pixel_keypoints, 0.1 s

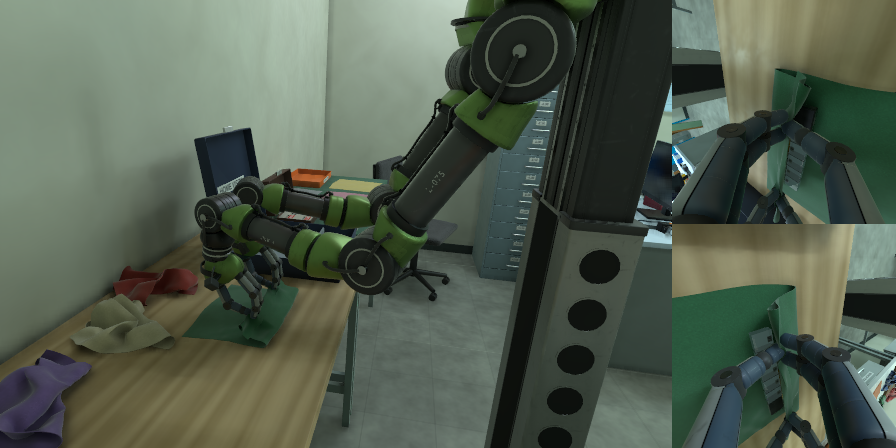R -161 149 1068, 49 86 13, 85 -44 -30, 0, tips 0 -8 145, 12 4 146, -12 3 147. L -186 193 932, 51 83 22, -85 44 30, 0, tips 0 6 145, 12 -4 146, -12 -4 147. Base. Camera 1356, 5 -95 -31

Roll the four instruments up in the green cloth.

R406528504428589504436582502t500522488i500484492m500481490 L378564503407631502414625502t500479489i500516492m500516492 B500500500
